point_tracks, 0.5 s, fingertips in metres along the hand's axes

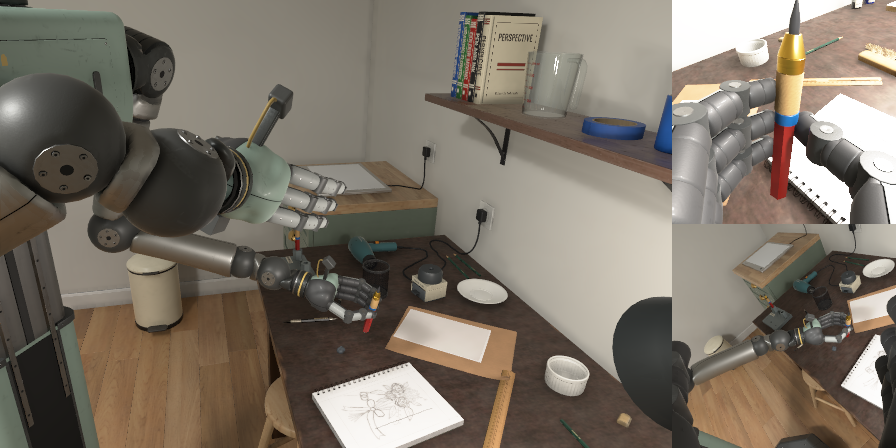R -72 -58 570, 19 -12 97, 87 49 -11, 126, tips 0 -75 145, 23 74 147, 0 74 147, -23 74 147. L 76 189 1070, 94 33 -13, -30 54 -78, 7, tips 0 14 144, 23 -12 146, 0 -11 146, -23 -11 147. Base. Camera 1520, 3 -92 -38
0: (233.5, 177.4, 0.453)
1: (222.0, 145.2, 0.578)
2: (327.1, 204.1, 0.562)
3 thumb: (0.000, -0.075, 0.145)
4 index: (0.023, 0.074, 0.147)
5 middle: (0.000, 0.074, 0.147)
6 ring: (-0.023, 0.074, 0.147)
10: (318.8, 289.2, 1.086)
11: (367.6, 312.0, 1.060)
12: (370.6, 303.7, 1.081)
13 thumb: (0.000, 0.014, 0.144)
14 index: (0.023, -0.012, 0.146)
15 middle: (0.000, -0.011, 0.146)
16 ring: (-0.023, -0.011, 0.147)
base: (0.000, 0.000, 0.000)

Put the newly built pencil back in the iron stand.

0: (233.5, 177.3, 0.453)
1: (222.0, 145.3, 0.577)
2: (327.2, 204.1, 0.561)
10: (317.0, 284.6, 1.107)
11: (365.8, 303.7, 1.082)
12: (367.5, 299.1, 1.100)
13 thumb: (0.000, -0.011, 0.131)
14 index: (0.023, 0.004, 0.139)
15 middle: (0.000, 0.005, 0.138)
16 ring: (-0.023, 0.005, 0.140)
